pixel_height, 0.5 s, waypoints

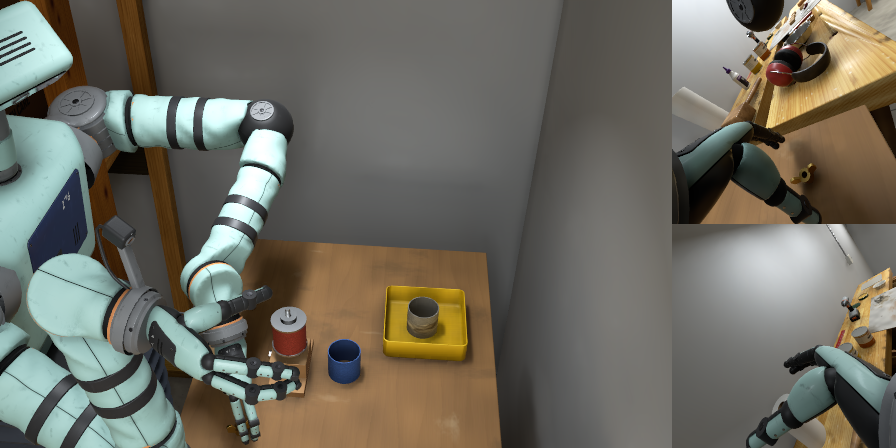R -61 504 494, 95 7 30, 29 13 -95, 81, tips 13 -10 103, 18 89 104, 3 90 105. L -156 918 737, 0 100 0, -45 0 89, 81, tips 12 11 103, 20 -89 104, 5 -90 105. Base. Camera 965, 0 61 79, 100 1 0

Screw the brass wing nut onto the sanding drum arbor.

R273333461 L238423019500510500471t500479501i501519501m500518500 B500500500
